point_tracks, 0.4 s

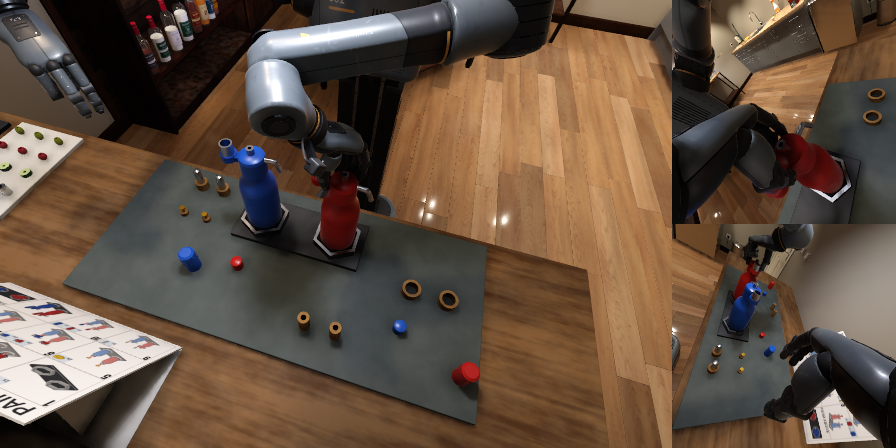R -462 -232 609, -4 56 83, 68 62 -39, 68, tips 17 4 123, 27 89 125, 6 89 124, -13 40 67. L 9 -82 618, -5 55 83, -83 45 -34, 39, tips 12 -18 123, 26 -78 125, 6 -71 124, -14 -43 56. Base. Camera 704, 4 -55 -83
0: (33.4, 25.9, 0.509)
1: (71.0, 83.8, 0.626)
2: (89.8, 106.9, 0.592)
3: (0.017, 0.004, 0.123)
4: (0.027, 0.089, 0.125)
5: (0.006, 0.089, 0.124)
6: (-0.013, 0.040, 0.067)
10: (345.0, 126.7, 0.518)
11: (326.6, 184.8, 0.608)
12: (353.2, 171.9, 0.628)
13: (0.012, -0.018, 0.123)
14: (0.026, -0.078, 0.125)
15: (0.006, -0.071, 0.124)
16: (-0.014, -0.043, 0.056)
base: (0.000, 0.000, 0.000)

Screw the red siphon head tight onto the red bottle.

0: (33.5, 26.8, 0.508)
1: (71.1, 84.6, 0.624)
2: (89.9, 107.9, 0.591)
3: (0.017, 0.005, 0.123)
10: (345.6, 129.9, 0.519)
11: (330.5, 185.3, 0.612)
12: (351.5, 176.9, 0.626)
13: (0.015, -0.045, 0.117)
14: (0.025, -0.058, 0.121)
15: (0.006, -0.063, 0.122)
16: (-0.013, -0.043, 0.056)
